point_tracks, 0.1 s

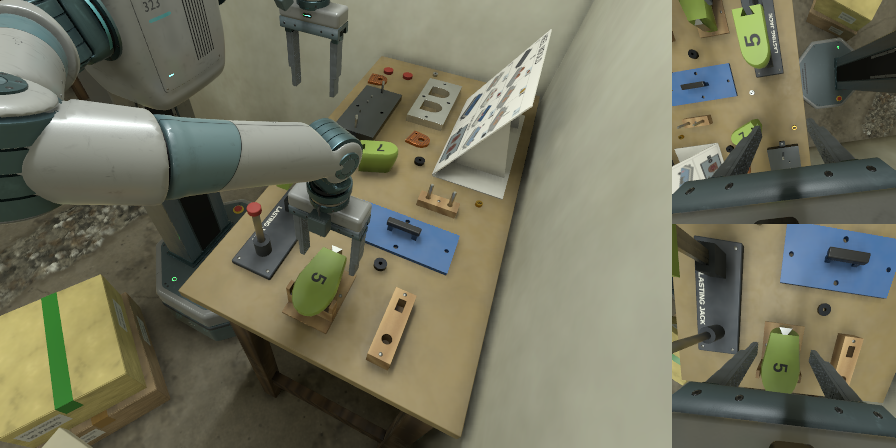R -14 64 688, -2 63 78, 89 36 -27, 95. L -47 -314 802, -3 62 78, -89 -36 26, 84. Base. Camera 1477, 3 -63 -78
0: (328.3, 216.3, 0.594)
1: (302.0, 245.1, 0.703)
2: (354.9, 268.2, 0.672)
10: (312.8, 27.3, 0.708)
11: (294.1, 77.6, 0.815)
12: (334.7, 89.6, 0.788)
base: (0.000, 0.000, 0.000)

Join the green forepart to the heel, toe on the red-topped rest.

0: (328.0, 219.9, 0.601)
1: (301.8, 248.0, 0.709)
2: (354.4, 270.6, 0.679)
10: (312.7, 27.2, 0.708)
11: (294.1, 77.5, 0.815)
12: (334.6, 89.5, 0.788)
